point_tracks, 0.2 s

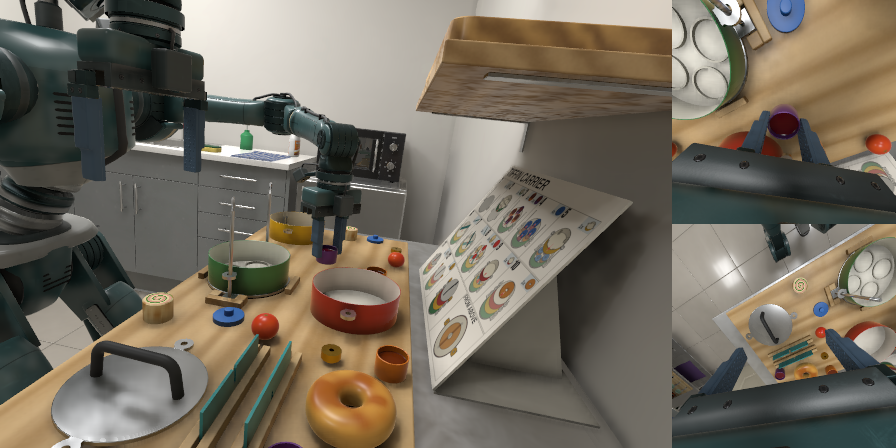R -201 -65 400, -11 96 26, 42 -19 89, 110. L -17 49 726, -10 96 25, 77 -8 63, 39. Base. Camera 1127, 11 -96 -26
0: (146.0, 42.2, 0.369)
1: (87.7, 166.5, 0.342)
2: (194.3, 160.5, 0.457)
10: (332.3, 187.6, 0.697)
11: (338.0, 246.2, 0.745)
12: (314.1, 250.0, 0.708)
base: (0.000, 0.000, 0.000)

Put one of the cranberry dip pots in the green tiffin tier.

0: (145.8, 41.9, 0.369)
1: (87.4, 166.2, 0.342)
2: (194.2, 160.3, 0.457)
10: (320.9, 176.4, 0.677)
11: (319.2, 238.2, 0.715)
12: (311.7, 239.9, 0.700)
